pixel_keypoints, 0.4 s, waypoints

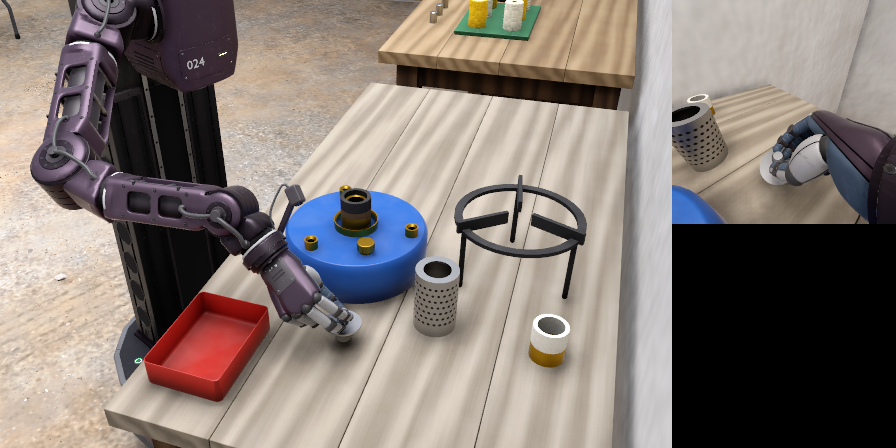R 6 120 943, 67 53 52, 22 53 -82, 10, tips 12 26 104, 20 48 105, 5 49 105, -9 35 47, -18 35 42. Base. Camera 1474, -3 -83 -55

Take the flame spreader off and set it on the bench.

R441571505502631500505645509t501511497i499495498m499495497r500500500l500500500 B500500500
